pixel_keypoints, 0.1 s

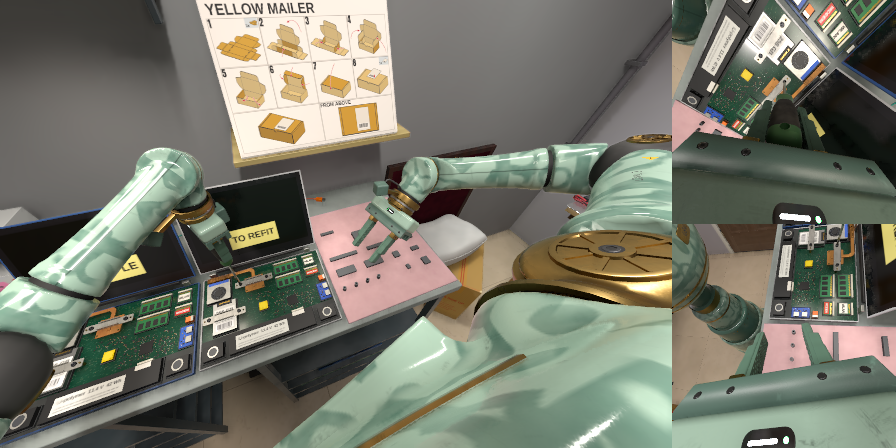R 71 60 529, -57 79 22, -58 -58 57, 49. L -263 63 514, 1 69 72, -74 -48 47, 33. Base. Head -36 46. Camera 586, 0 -69 -72

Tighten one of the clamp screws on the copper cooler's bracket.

R561476500 L362484502380532497390548506 B500500500 E501500
